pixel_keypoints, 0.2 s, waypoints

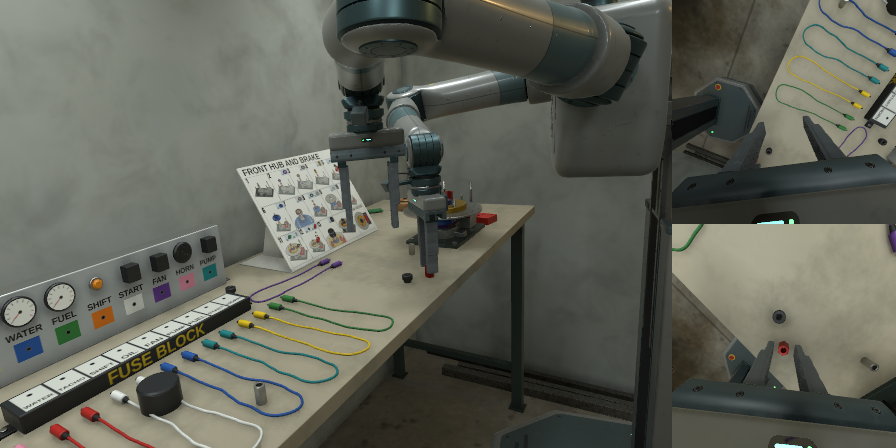R 212 92 1070, 10 97 24, -13 -23 97, 37. L 67 -3 861, 10 97 24, -100 9 2, 70. Base. Camera 394, -9 -97 -24

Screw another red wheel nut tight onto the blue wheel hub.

R589485501595567501587556501 L530399500 B500500500
